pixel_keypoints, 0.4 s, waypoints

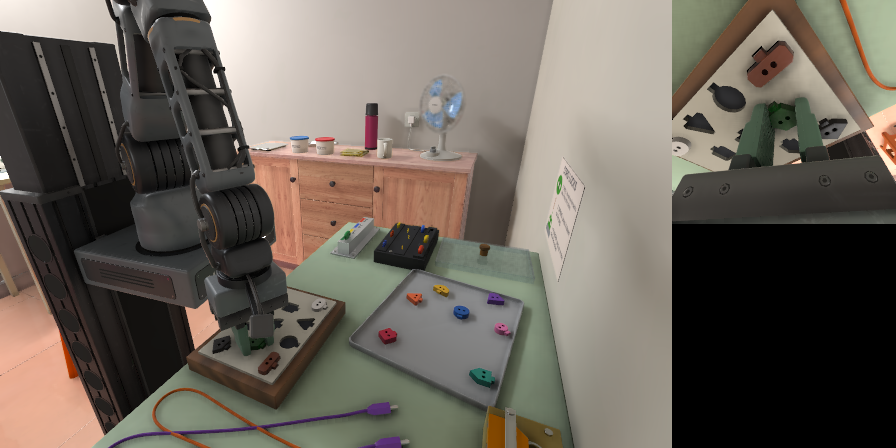R -119 163 479, 2 92 38, -83 23 -51, 24. Base. Camera 377, -2 -92 -39

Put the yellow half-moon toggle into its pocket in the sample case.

R409552497438649505399673489 B500500500
